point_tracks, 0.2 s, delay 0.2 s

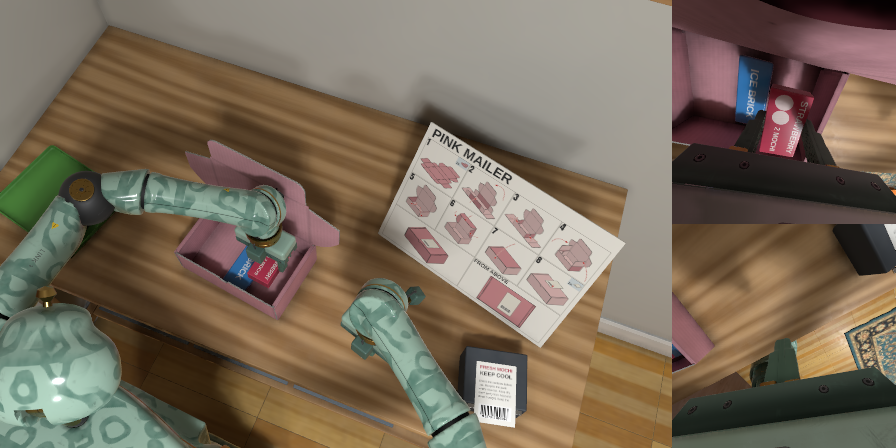R 65 225 1139, 0 46 89, 77 57 -29, 0. L -135 72 1288, 0 46 89, 87 44 -22, 49. Base. Camera 2100, 0 -45 -89
0: (374.5, 326.1, 1.032)
1: (366.4, 343.5, 1.142)
2: (375.1, 350.4, 1.136)
10: (263.6, 232.1, 1.181)
11: (283.8, 265.9, 1.280)
12: (255.0, 250.6, 1.295)
base: (0.000, 0.000, 0.000)

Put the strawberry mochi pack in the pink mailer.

0: (374.5, 326.0, 1.032)
1: (366.3, 343.5, 1.142)
2: (375.0, 350.4, 1.136)
10: (267.0, 245.9, 1.238)
11: (285.3, 276.8, 1.338)
12: (259.3, 262.8, 1.352)
